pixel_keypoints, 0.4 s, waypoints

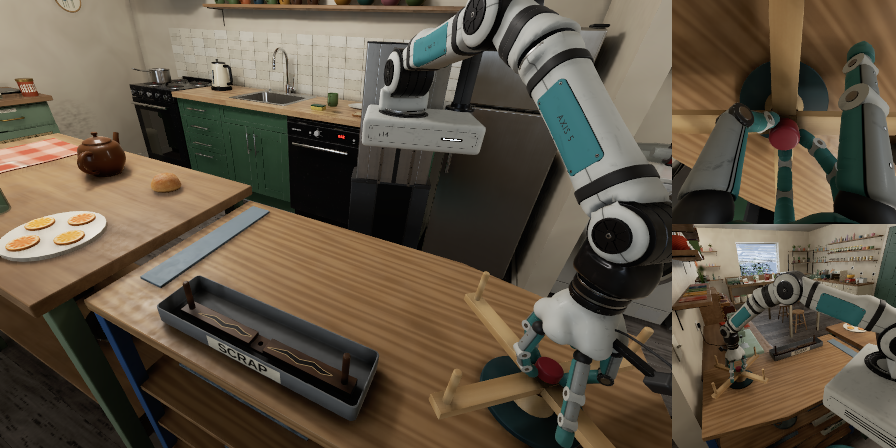R 327 224 479, -4 85 52, -77 -36 52, 27, tips 0 -22 145, 100 -32 140, 14 17 146, -11 17 145, -89 -29 145. Camera 510, 4 -85 -52

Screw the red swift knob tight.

R745631500726735483694692515t500498500i500500500m501501500r499501500l499499500
